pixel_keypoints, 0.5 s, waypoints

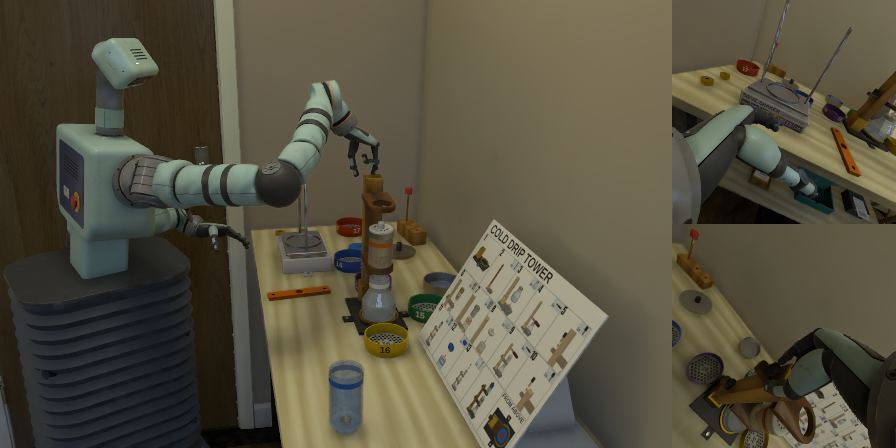R 69 -125 1561, 2 96 28, 96 -9 26, 17, tips 13 19 105, 13 60 106, 5 36 61. L -291 62 1828, 58 61 -53, -74 13 -66, 81, tips 13 10 103, 18 -89 104, 3 -90 105. Base. Camera 1570, 0 -94 -35

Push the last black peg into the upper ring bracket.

R524346499518421500530421499t500500500i500501500m500500501 L375493500 B500500500
